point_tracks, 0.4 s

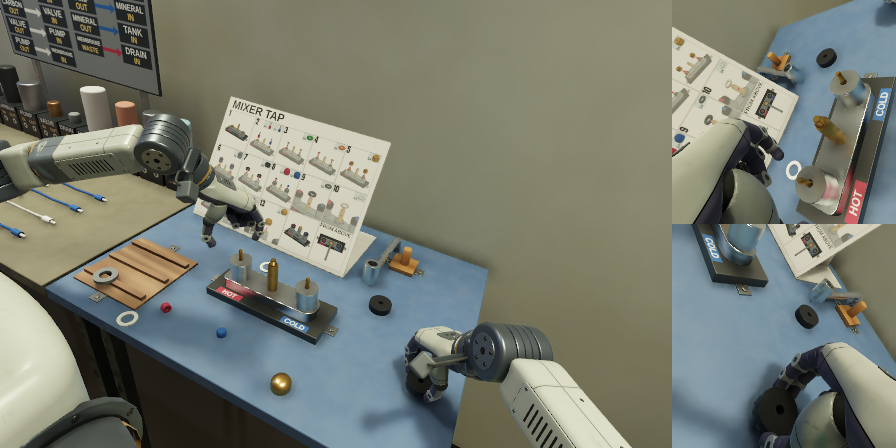R 144 262 647, -12 84 53, -25 -55 80, 39, tips 15 18 124, 24 73 125, 6 72 125, -10 43 56, -22 42 50. L -195 28 741, -16 80 58, -90 13 -42, 45, tips 16 -5 121, 15 -88 123, 6 -44 74, -10 -40 66, -21 -39 59. Base. Camera 576, 12 -84 -53
0: (440.0, 329.5, 0.583)
1: (428.5, 394.7, 0.624)
2: (413.6, 364.1, 0.671)
3: (0.015, 0.018, 0.124)
4: (0.024, 0.073, 0.125)
5: (0.006, 0.072, 0.125)
6: (-0.010, 0.043, 0.056)
7: (-0.022, 0.042, 0.050)
10: (233.6, 184.1, 0.671)
11: (215.9, 240.2, 0.727)
12: (250.3, 235.2, 0.755)
13: (0.016, -0.005, 0.121)
14: (0.015, -0.088, 0.123)
15: (0.006, -0.044, 0.074)
16: (-0.010, -0.040, 0.066)
17: (-0.021, -0.039, 0.059)
base: (0.000, 0.000, 0.000)

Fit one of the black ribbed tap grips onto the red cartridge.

0: (406.9, 285.4, 0.581)
1: (396.0, 350.0, 0.627)
2: (386.3, 329.1, 0.663)
3: (0.016, 0.030, 0.122)
4: (0.024, 0.066, 0.124)
5: (0.006, 0.066, 0.123)
6: (-0.011, 0.044, 0.055)
10: (207.7, 196.1, 0.622)
11: (191.4, 241.0, 0.700)
12: (213.3, 237.3, 0.719)
13: (0.017, -0.025, 0.106)
14: (0.017, -0.069, 0.108)
15: (0.006, -0.043, 0.075)
